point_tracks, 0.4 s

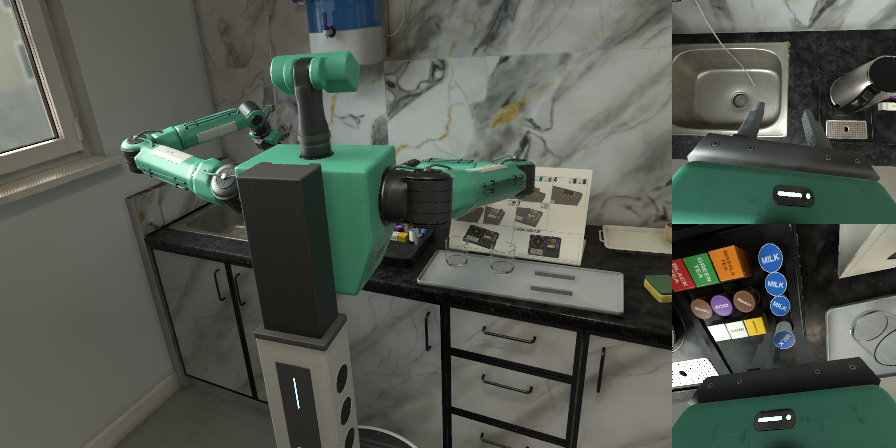R 266 18 1730, 10 91 39, 87 11 -48, 29. L -211 -255 1824, 32 51 80, 81 30 -51, 56. Base. Camera 804, -10 -91 -39
0: (410.6, 195.6, 1.683)
1: (405.5, 227.4, 1.742)
2: (419.0, 229.0, 1.718)
10: (262.4, 131.1, 1.728)
11: (284.8, 155.1, 1.804)
12: (269.1, 150.3, 1.844)
base: (0.000, 0.000, 0.000)

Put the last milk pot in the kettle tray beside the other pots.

0: (411.2, 196.0, 1.685)
1: (406.4, 227.8, 1.743)
2: (419.1, 229.4, 1.721)
10: (262.4, 131.0, 1.728)
11: (284.8, 155.1, 1.804)
12: (269.1, 150.3, 1.843)
